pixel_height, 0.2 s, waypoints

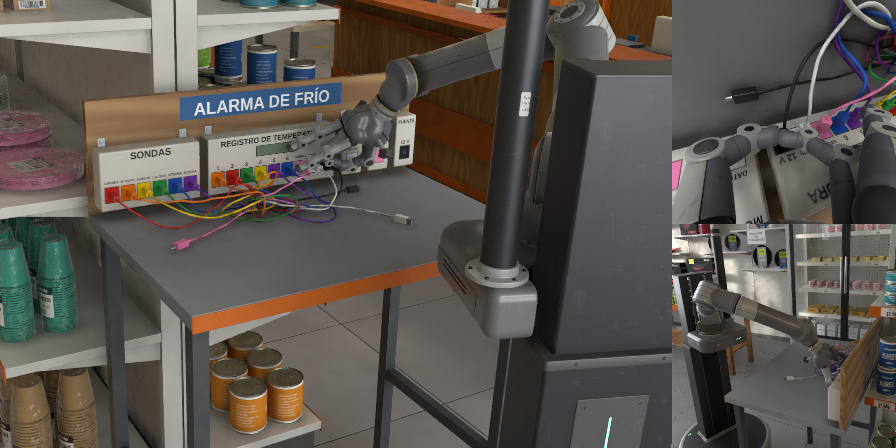R 22 630 1977, -54 81 24, -77 -36 -52, 0, tips 0 -16 157, 30 105 172, 0 2 155, -30 109 170. Camera 687, 2 36 93, 100 -4 0

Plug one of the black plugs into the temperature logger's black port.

R330166055500500500510t500495500i500518487m500516504r500509493
